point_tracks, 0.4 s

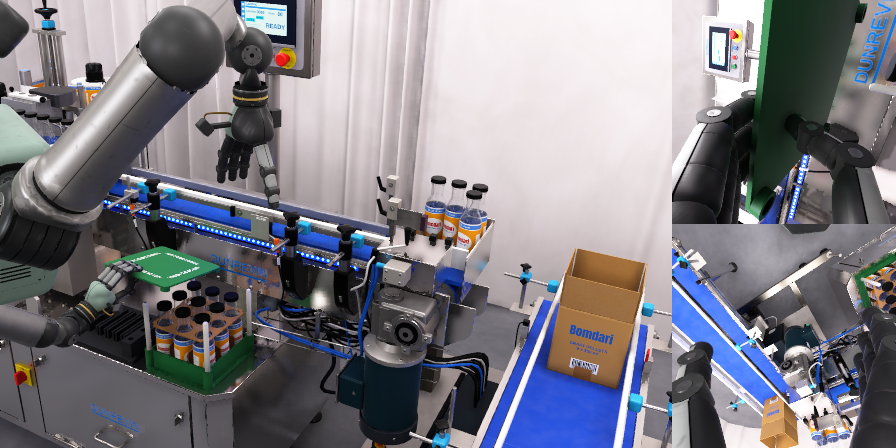R -150 -69 1172, -4 91 41, -59 -35 73, 126, tips 0 -75 145, 23 74 147, 0 74 147, -23 74 147. L -544 125 1773, 60 -63 50, 22 73 65, 0, tips 0 9 143, 23 -8 147, 0 -8 147, -23 -8 147. Base. Camera 1146, 4 -91 -40
0: (249.9, 118.2, 1.123)
1: (271.9, 197.4, 1.119)
2: (231.4, 171.9, 1.226)
3: (0.000, -0.075, 0.145)
4: (0.023, 0.074, 0.147)
5: (0.000, 0.074, 0.147)
6: (-0.023, 0.074, 0.147)
10: (98.0, 300.2, 1.713)
11: (134.2, 272.1, 1.780)
12: (131.1, 267.1, 1.767)
13: (0.000, 0.009, 0.143)
14: (0.023, -0.008, 0.147)
15: (0.000, -0.008, 0.147)
16: (-0.023, -0.008, 0.147)
base: (0.000, 0.000, 0.000)

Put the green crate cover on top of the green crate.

0: (250.0, 118.3, 1.123)
1: (272.0, 197.6, 1.119)
2: (231.4, 172.0, 1.225)
10: (129.4, 313.8, 1.694)
11: (164.0, 283.5, 1.758)
12: (160.7, 278.6, 1.744)
13: (0.000, -0.009, 0.133)
14: (0.023, 0.004, 0.140)
15: (0.000, 0.008, 0.139)
16: (-0.023, 0.008, 0.140)
